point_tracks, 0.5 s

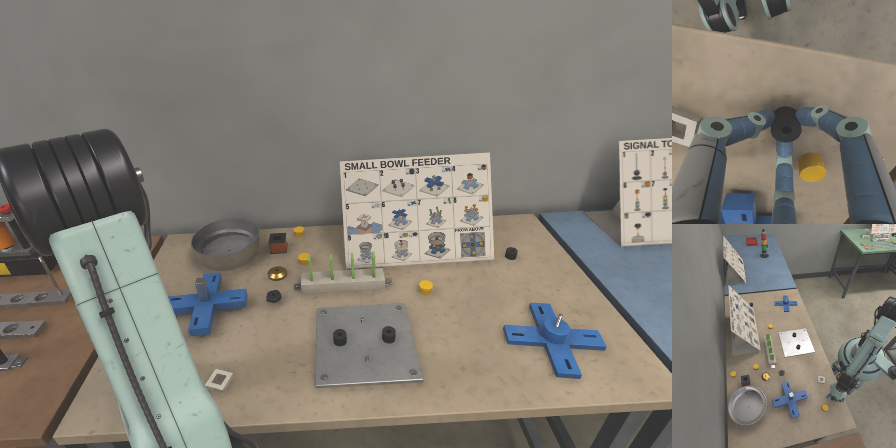R -362 336 800, 4 84 55, -94 -15 29, 24, tips 0 -19 146, 19 11 146, -16 10 146. Base. Camera 718, -5 -84 -54
0: (137.4, 350.0, 0.734)
1: (164.7, 392.2, 0.793)
2: (147.2, 386.3, 0.806)
3: (0.000, -0.019, 0.146)
4: (0.019, 0.011, 0.146)
5: (-0.016, 0.010, 0.146)
base: (0.000, 0.000, 0.000)

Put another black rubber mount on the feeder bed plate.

0: (137.2, 341.9, 0.722)
1: (161.8, 384.3, 0.783)
2: (150.1, 380.4, 0.792)
3: (0.000, -0.006, 0.140)
4: (0.001, 0.002, 0.137)
5: (0.000, 0.000, 0.137)
